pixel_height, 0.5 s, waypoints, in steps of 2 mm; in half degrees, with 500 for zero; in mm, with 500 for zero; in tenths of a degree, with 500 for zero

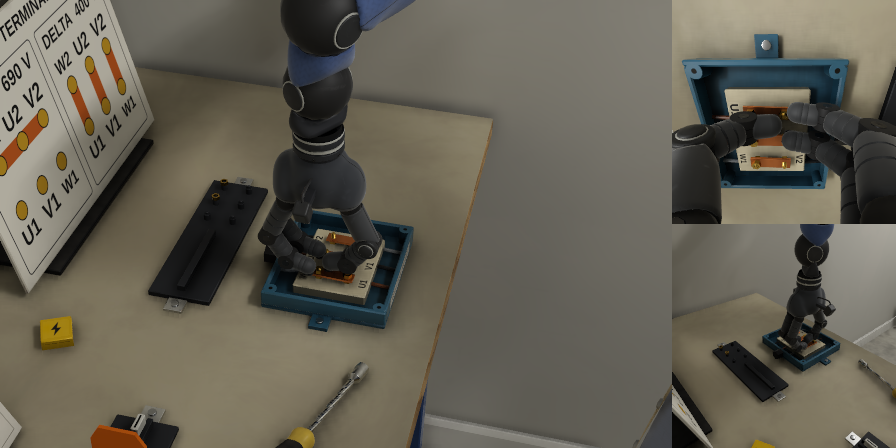R -3 884 1083, 2 100 4, -95 1 31, 2, tips 0 -14 160, 15 12 161, -15 9 158. Base. Camera 1718, 1 60 80, 100 -2 0

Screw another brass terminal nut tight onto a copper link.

R318265415500461500506t500497499i500502499m500505501 B500500500
